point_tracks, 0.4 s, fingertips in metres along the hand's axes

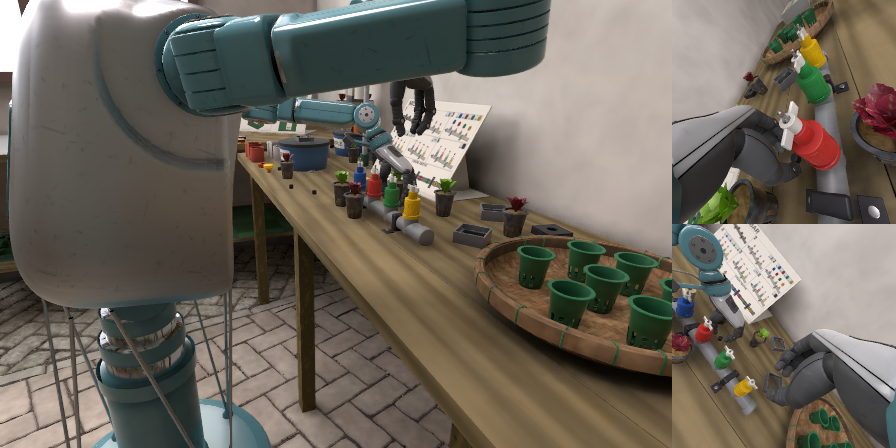R 140 -183 758, 0 94 34, 81 -20 55, 26, tips 15 26 125, 23 67 125, 7 67 125. L 150 -62 1016, -4 95 30, -81 -20 54, 26, tips 15 -27 124, 24 -67 125, 6 -67 125. Base. Camera 1078, 1 -94 -34
0: (412.9, 58.9, 0.717)
1: (399.7, 127.7, 0.745)
2: (416.8, 126.2, 0.771)
3 thumb: (0.015, 0.026, 0.125)
4 index: (0.023, 0.067, 0.125)
5 middle: (0.007, 0.067, 0.125)
10: (397.8, 151.6, 0.979)
11: (386.0, 197.4, 1.028)
12: (402.0, 200.4, 1.003)
13 thumb: (0.015, -0.027, 0.124)
14 index: (0.024, -0.067, 0.125)
15 middle: (0.006, -0.067, 0.125)
base: (0.000, 0.000, 0.000)

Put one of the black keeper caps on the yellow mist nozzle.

0: (412.9, 58.9, 0.717)
1: (399.7, 127.7, 0.745)
2: (416.8, 126.1, 0.771)
10: (397.5, 157.3, 0.984)
11: (385.8, 202.6, 1.032)
12: (401.7, 205.8, 1.007)
15 middle: (0.006, -0.068, 0.125)
